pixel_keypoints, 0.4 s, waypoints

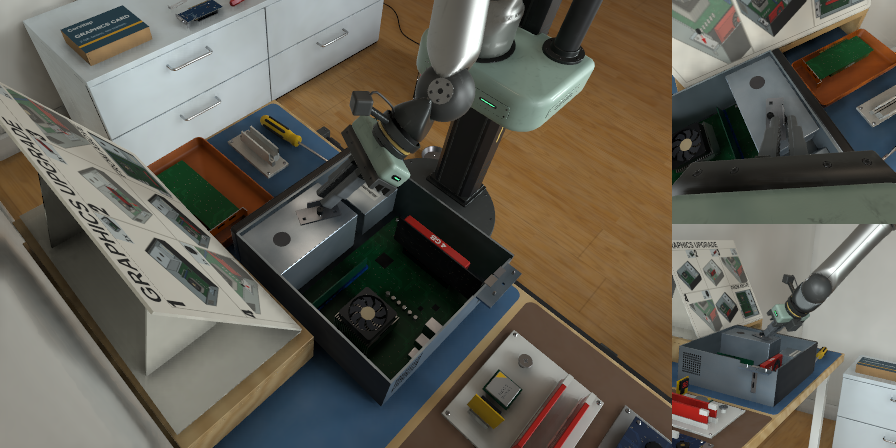R -11 -43 751, -70 59 41, -34 -77 54, 9. Camera 693, 5 -58 -81

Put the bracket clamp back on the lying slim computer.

R550379501494464504489450498
